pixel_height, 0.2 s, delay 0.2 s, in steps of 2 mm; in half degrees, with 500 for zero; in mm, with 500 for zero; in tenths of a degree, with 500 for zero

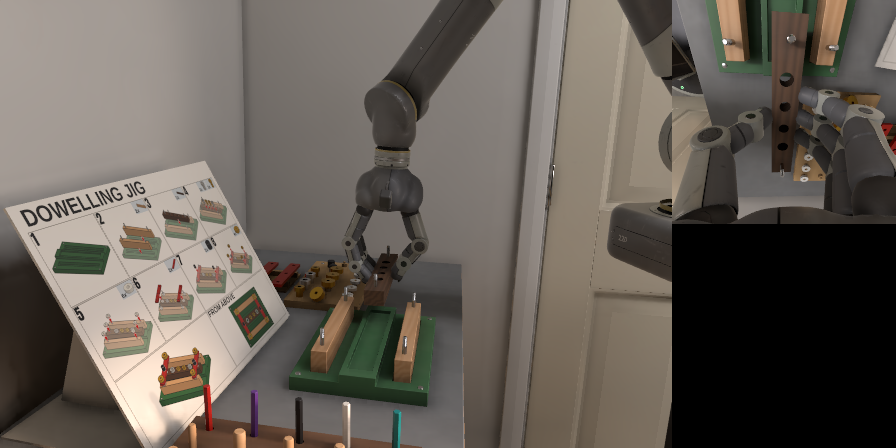R 86 295 943, -4 100 1, -98 -4 21, 26, tips 0 -25 175, 30 24 178, 0 24 178, -30 25 178. Base. Camera 1243, 0 23 97, 100 -2 0

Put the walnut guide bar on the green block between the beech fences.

R376284474500500500485t500519493i500490497m500490497r500491497 B500500500
